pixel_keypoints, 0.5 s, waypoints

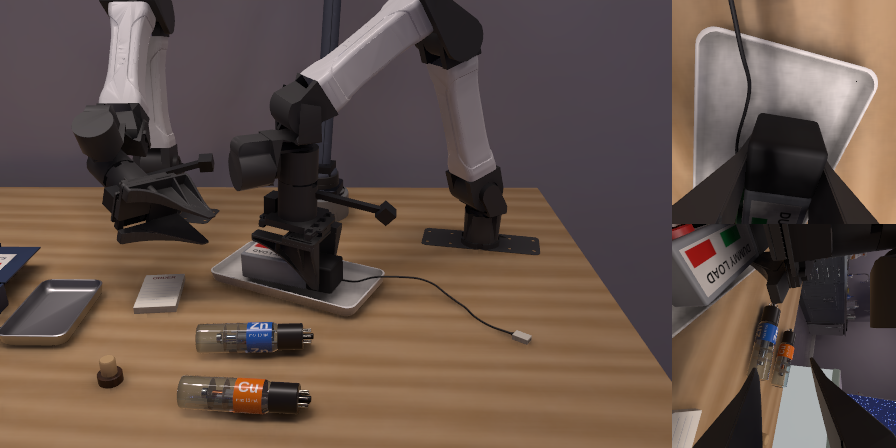R -188 3 914, 69 58 -44, 31 -78 -54, 44. L -20 76 956, -4 90 44, -42 38 -82, 49. Camera 1299, -1 -91 -42

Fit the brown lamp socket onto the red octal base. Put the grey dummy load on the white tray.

R321433500364527500373475500 L488474503476596509494569500
